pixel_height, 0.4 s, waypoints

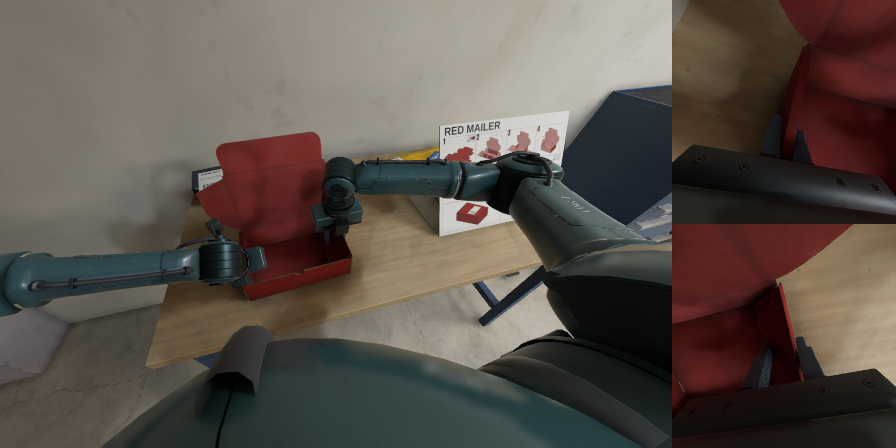R -4 445 387, -5 98 17, 96 0 29, 34. L -221 474 314, -18 83 52, 94 -1 33, 10. Base. Head -19 46. Camera 500, 0 72 70, 100 0 0

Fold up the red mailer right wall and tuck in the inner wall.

R336235041529501508474 L247266020502500501498
